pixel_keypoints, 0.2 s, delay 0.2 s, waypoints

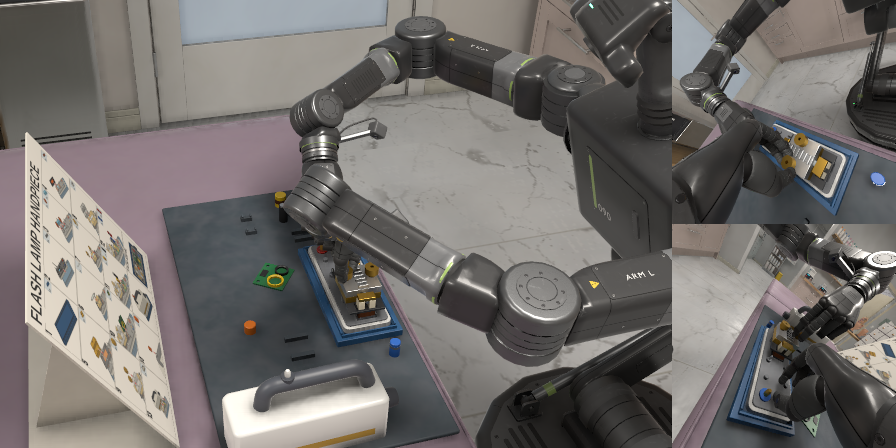R -4 35 1454, 0 93 37, 12 37 -92, 3, tips 15 34 123, 16 61 125, 6 44 74, -10 40 66, -21 39 60. L 13 69 1331, -3 80 60, -26 57 -78, 12, tips 15 -33 124, 23 -62 126, 6 -59 124, -10 -41 57, -21 -41 52. Camera 950, 3 -80 -60

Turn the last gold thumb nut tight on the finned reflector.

R496432504495528509498541499t497484503i500500500m500500500r500500500l500500500 L511470500504571504512563495t501477491i497516494m500510495r500499499l500500499
